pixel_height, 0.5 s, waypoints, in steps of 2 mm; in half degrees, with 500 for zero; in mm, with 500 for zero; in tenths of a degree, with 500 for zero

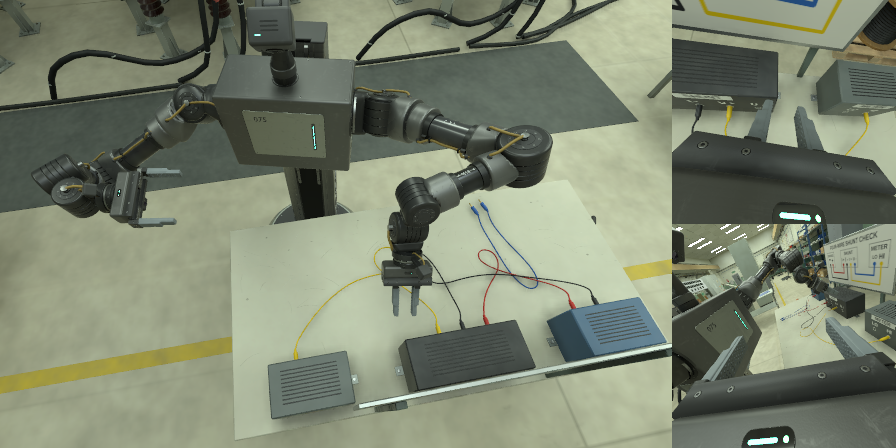R -385 651 439, 100 7 6, 5 16 -99, 110. L 155 821 220, 1 69 -72, -100 0 -1, 32. Base. Camera 1828, -1 87 49, 100 1 0

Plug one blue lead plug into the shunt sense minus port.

R172196589500500500500 L405309503500501500500 B500500583
